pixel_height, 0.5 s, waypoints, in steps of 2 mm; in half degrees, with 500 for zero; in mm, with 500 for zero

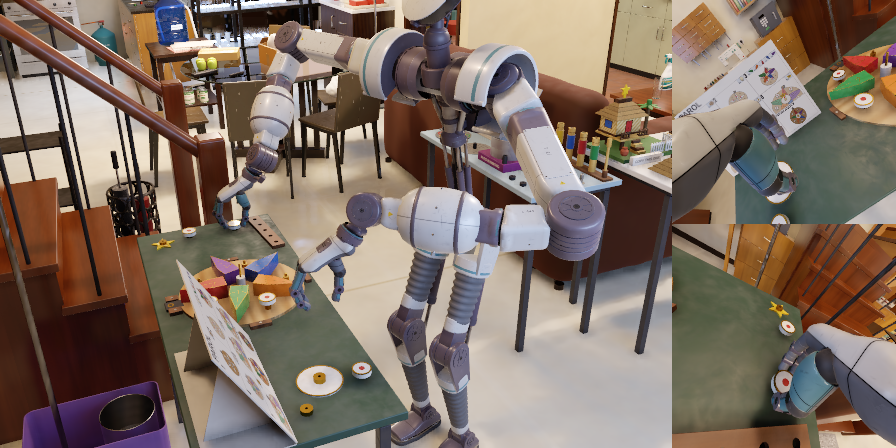R -388 990 2093, 0 100 -1, -100 0 -7, 38, tips 21 27 153, 30 85 155, 6 87 154. L -66 854 1371, 1 100 0, 97 -1 26, 54, tips 21 -20 153, 30 -95 154, 6 -95 155. Camera 1819, -1 43 90, 100 3 0

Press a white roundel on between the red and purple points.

R230217427500500500483t503531492i500480494m500489497 L319296483500500500501t500500500i500500500m499499500
